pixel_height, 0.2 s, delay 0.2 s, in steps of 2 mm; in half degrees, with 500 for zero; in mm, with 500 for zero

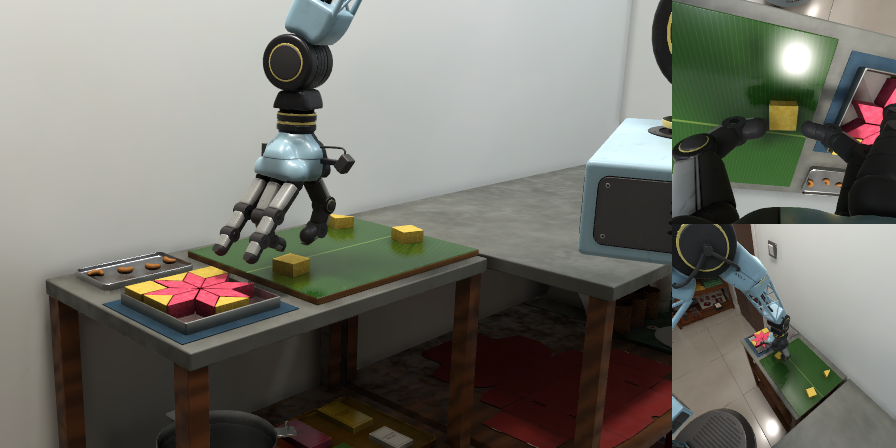R -59 337 1203, -2 100 -2, -62 -3 -79, 42, tips 0 -34 158, 30 124 157, 0 31 161, -30 125 157. Camera 1174, 1 24 97, 100 -2 0

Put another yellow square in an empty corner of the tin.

R290253411499499501501t500500500i500500500m500500500r500500500
